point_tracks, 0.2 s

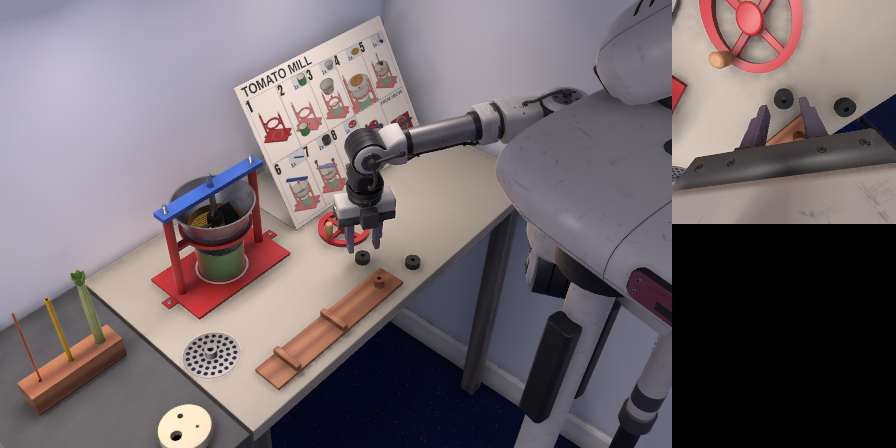R 54 39 1376, 0 75 66, 97 -17 19, 42. Base. Camera 1802, 0 -75 -66
0: (363.6, 195.7, 1.297)
1: (347.1, 245.6, 1.370)
2: (377.1, 240.2, 1.382)
base: (0.000, 0.000, 0.000)

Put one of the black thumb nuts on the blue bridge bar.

0: (363.6, 197.0, 1.299)
1: (347.1, 246.7, 1.372)
2: (377.0, 241.3, 1.384)
